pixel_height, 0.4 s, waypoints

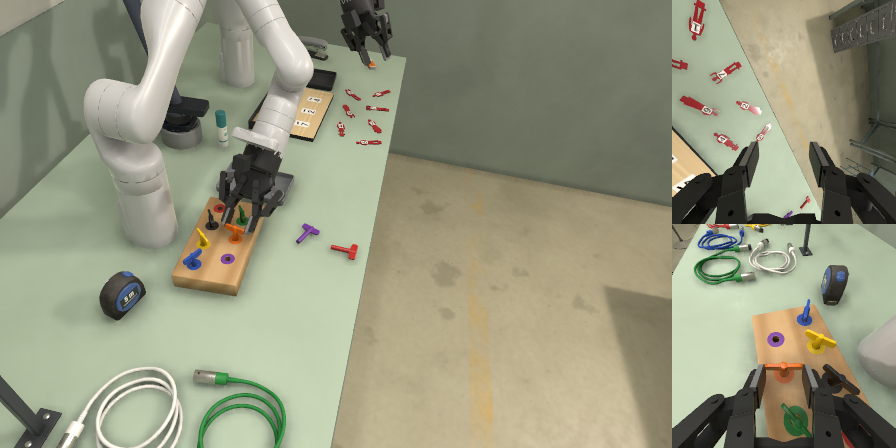R -128 644 639, -28 67 -69, -93 0 37, 41. L 146 506 1118, 47 85 -25, 68 -53 -50, 56. Camera 717, 7 71 71, 100 -9 0

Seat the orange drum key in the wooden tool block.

R239220068500500500492 L374053210
